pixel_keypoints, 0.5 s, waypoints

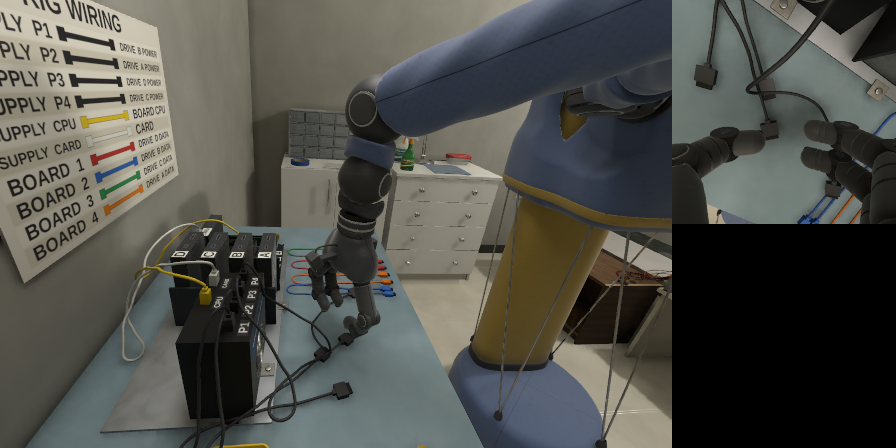R 6 169 553, -13 89 43, -55 -43 72, 36, tips 0 -30 159, 15 28 160, -15 28 160. Base. Camera 1231, 7 -91 -41

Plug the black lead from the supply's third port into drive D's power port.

R514565491518663486494640472t500500500i500500500m500500500 B500500500
